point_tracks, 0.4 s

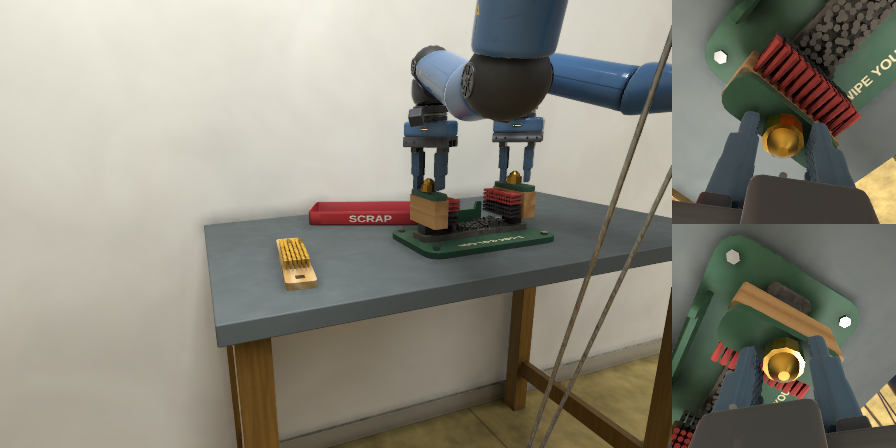R 392 -106 905, 3 97 24, 86 9 -50, 37. L 189 -83 841, 3 97 24, 77 14 -63, 37. Base. Camera 1083, -3 -97 -25
0: (518.0, 118.1, 0.876)
1: (500.2, 174.2, 0.919)
2: (528.2, 175.1, 0.891)
10: (429.5, 121.5, 0.811)
11: (440.9, 183.3, 0.823)
12: (415.5, 181.2, 0.859)
base: (0.000, 0.000, 0.000)

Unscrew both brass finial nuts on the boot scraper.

0: (518.0, 118.6, 0.877)
1: (506.8, 173.5, 0.933)
2: (521.5, 176.7, 0.878)
10: (429.5, 121.7, 0.811)
11: (430.8, 184.7, 0.813)
12: (425.4, 180.4, 0.868)
